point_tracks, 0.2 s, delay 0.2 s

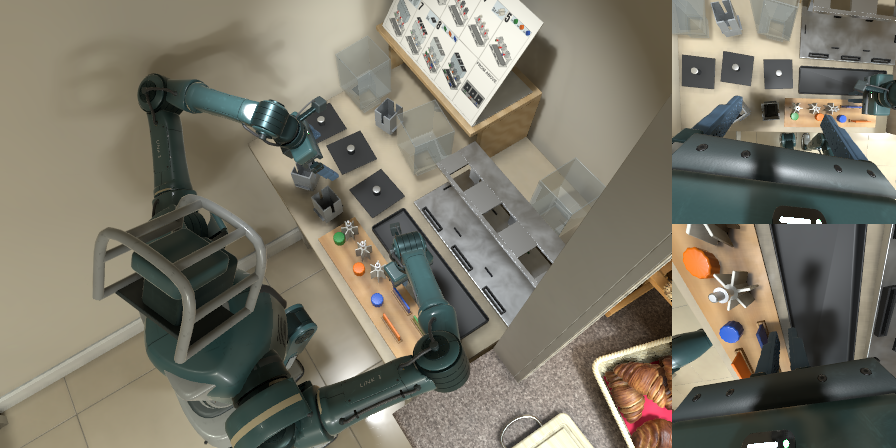R 180 137 1381, 10 42 90, 85 -51 14, 14. L -29 -159 1261, 49 23 84, 35 83 -43, 110. Base. Camera 1392, -11 -42 -90
0: (407.6, 260.7, 1.272)
1: (401.2, 281.2, 1.378)
2: (412.5, 274.1, 1.383)
10: (293.7, 134.7, 1.160)
11: (332.4, 176.4, 1.233)
12: (313.0, 132.2, 1.289)
base: (0.000, 0.000, 0.000)

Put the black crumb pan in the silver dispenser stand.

0: (409.5, 260.2, 1.280)
1: (402.9, 280.6, 1.386)
2: (414.1, 273.5, 1.391)
10: (293.8, 134.8, 1.160)
11: (332.4, 176.4, 1.233)
12: (313.0, 132.3, 1.289)
